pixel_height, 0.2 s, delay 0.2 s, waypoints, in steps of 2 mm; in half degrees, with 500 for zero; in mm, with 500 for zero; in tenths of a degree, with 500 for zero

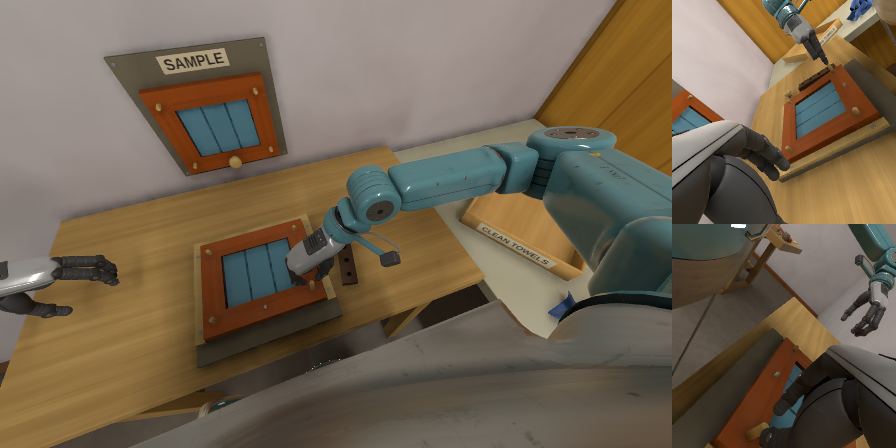R -50 457 185, -6 100 -2, -94 -6 -34, 7, tips 15 31 124, 16 62 125, 7 44 72. L -433 413 139, 11 99 9, -76 14 -64, 66, tips 15 -6 125, 21 -87 125, 4 -87 125. Base. Camera 1402, 0 82 57, 100 0 0

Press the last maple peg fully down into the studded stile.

R310278471500500502493t500507500i501491500m500499503 L086293494500500500501t500500500i500499500m499500500 B500501500
